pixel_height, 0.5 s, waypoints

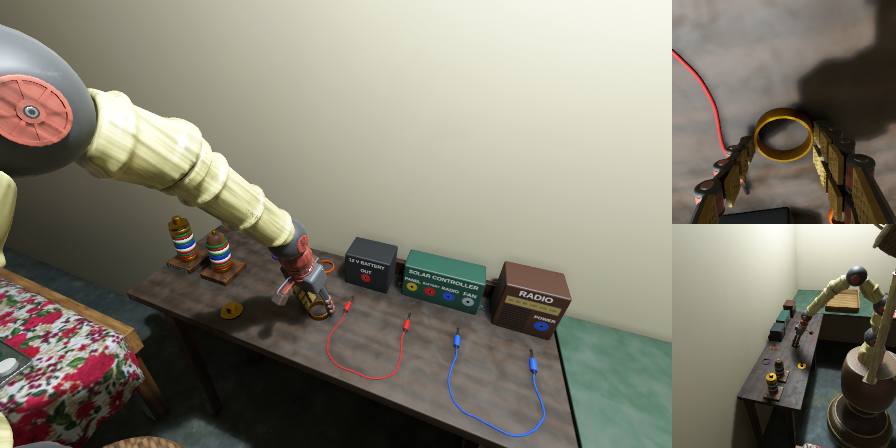R -52 602 563, 18 95 26, -84 1 54, 59. Camera 630, -1 53 85, 100 1 0

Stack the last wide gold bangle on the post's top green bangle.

R297277098501489500497
